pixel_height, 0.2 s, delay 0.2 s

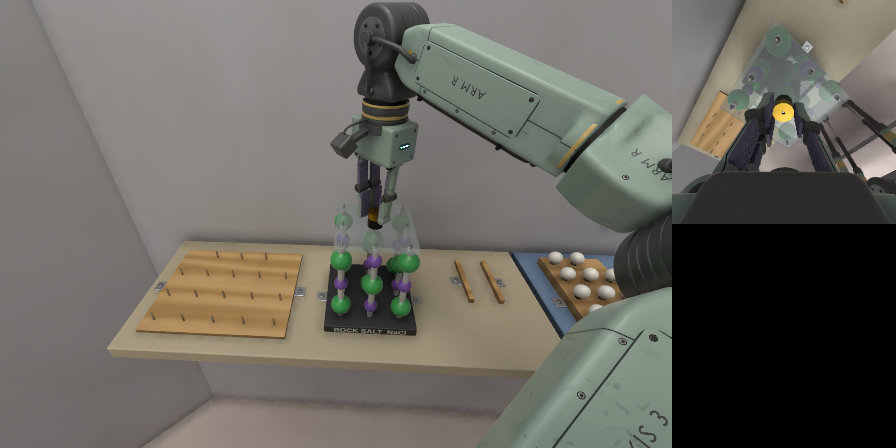R 68 278 436, 0 100 0, 59 0 -81, 24. Camera 501, 0 58 81, 100 0 0

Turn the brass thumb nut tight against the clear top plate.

R375207223500603500476
